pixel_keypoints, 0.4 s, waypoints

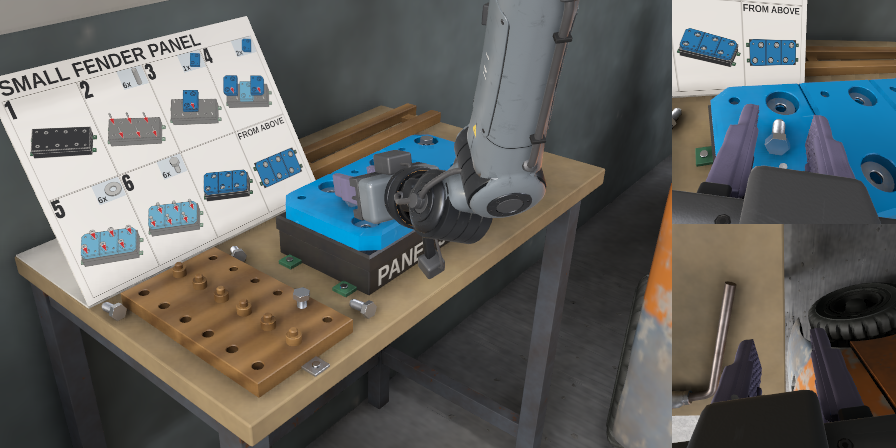R 305 -279 1319, 1 87 49, 54 -42 73, 40. L 29 -54 932, -43 -18 88, 89 -23 39, 38. Base. Camera 511, -1 -87 -48

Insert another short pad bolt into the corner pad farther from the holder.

R673168500 L565483524525454512511459528 B500500500
